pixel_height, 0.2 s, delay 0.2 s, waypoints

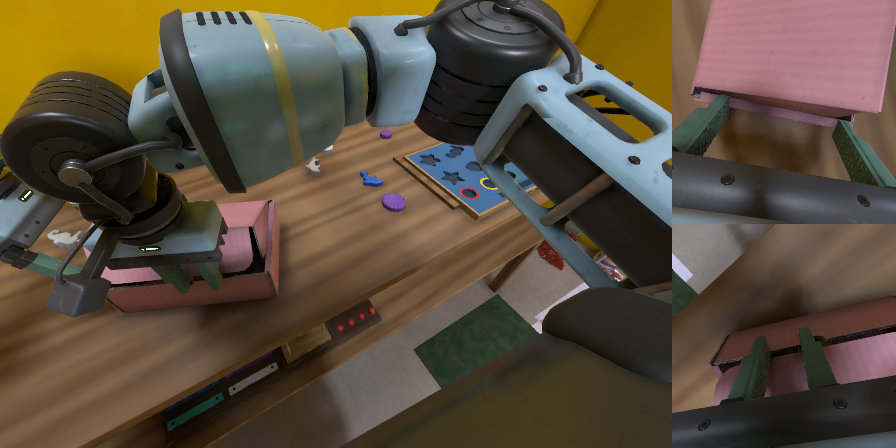R -178 312 183, -1 100 3, -100 0 -10, 30. L -339 324 248, 48 88 6, 11 0 -99, 100. Base. Head -24 48. Camera 404, 0 74 67, 100 0 0

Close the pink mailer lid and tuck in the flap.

R204279074501499500501 L106236090501501502504 B500500500
